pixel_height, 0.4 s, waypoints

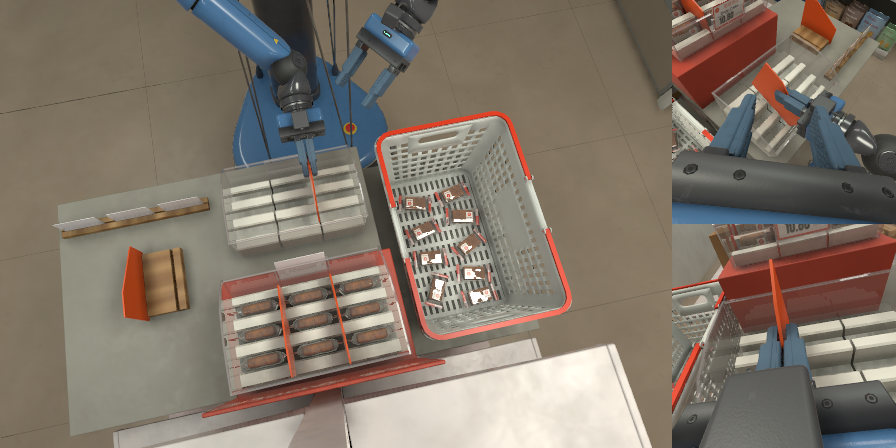R -55 904 365, 20 19 -96, -98 0 -20, 7. L 35 749 458, -57 54 -62, -71 6 70, 56. Base. Camera 1210, 0 96 27, 100 0 0

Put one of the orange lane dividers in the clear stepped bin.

R310173299504499500493 L355090461500500500500 B500500500
